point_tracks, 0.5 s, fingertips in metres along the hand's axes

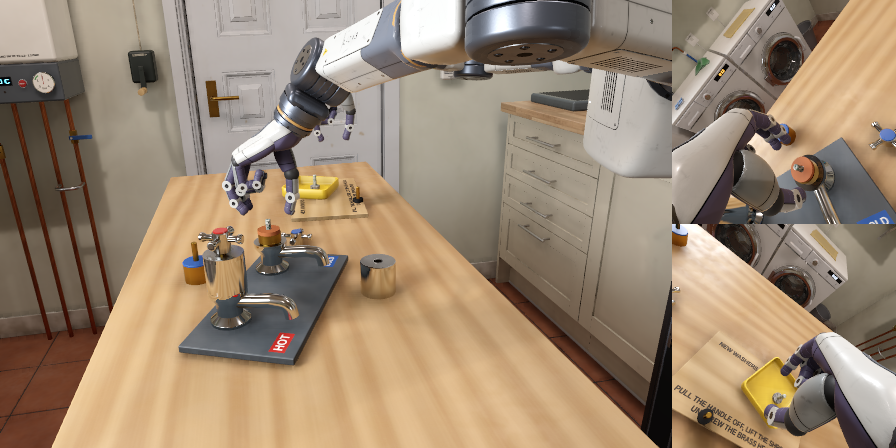R -6 -195 1140, 4 94 35, -99 8 -11, 25, tips 15 19 125, 15 74 125, 7 44 74, -10 41 66, -22 39 59. L -106 -29 800, 4 94 35, 97 5 -23, 56, tips 15 -11 124, 24 -82 125, 7 -82 126, -10 -41 66, -22 -40 59. Base. Camera 368, -4 -94 -35
0: (329.9, 77.1, 1.098)
1: (342.3, 133.2, 1.142)
2: (322.0, 134.4, 1.137)
3 thumb: (0.015, 0.019, 0.125)
4 index: (0.015, 0.074, 0.125)
5 middle: (0.007, 0.044, 0.074)
6 ring: (-0.010, 0.041, 0.066)
7 little: (-0.022, 0.039, 0.059)
10: (259.1, 125.8, 0.758)
11: (289.3, 205.0, 0.791)
12: (242.9, 203.0, 0.809)
13 thumb: (0.015, -0.011, 0.124)
14 index: (0.024, -0.082, 0.125)
15 middle: (0.007, -0.082, 0.126)
16 ring: (-0.010, -0.041, 0.066)
17 little: (-0.022, -0.040, 0.059)
base: (0.000, 0.000, 0.000)

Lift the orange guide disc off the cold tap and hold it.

0: (329.8, 77.2, 1.098)
1: (342.3, 133.2, 1.142)
2: (321.9, 134.5, 1.138)
4 index: (0.015, 0.074, 0.126)
5 middle: (0.007, 0.044, 0.073)
7 little: (-0.021, 0.039, 0.059)
10: (260.3, 144.1, 0.768)
11: (285.0, 221.3, 0.803)
12: (249.3, 219.5, 0.817)
13 thumb: (0.015, -0.019, 0.124)
14 index: (0.024, -0.072, 0.125)
15 middle: (0.007, -0.072, 0.126)
17 little: (-0.021, -0.040, 0.059)
